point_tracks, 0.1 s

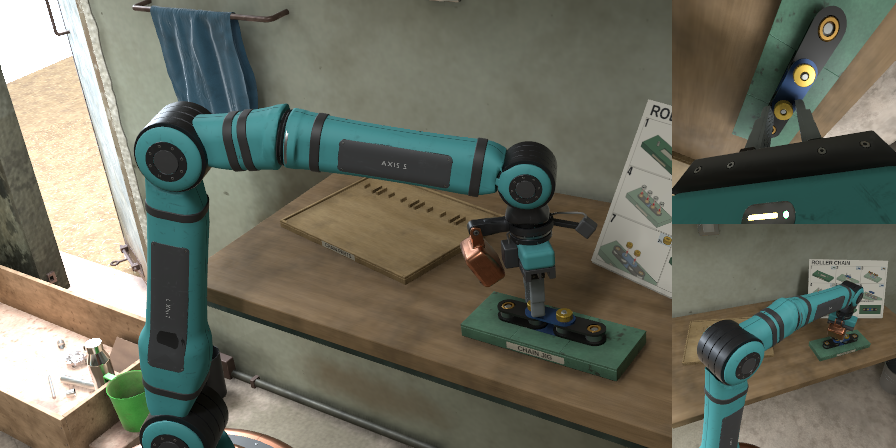R 316 124 1570, 14 88 46, 5 46 -89, 32. Camera 1809, -14 -87 -46
0: (530.0, 235.3, 1.515)
1: (530.2, 292.4, 1.593)
2: (537.6, 309.6, 1.547)

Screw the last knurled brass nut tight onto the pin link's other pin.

0: (530.2, 235.0, 1.514)
1: (523.4, 294.2, 1.590)
2: (544.9, 307.3, 1.549)
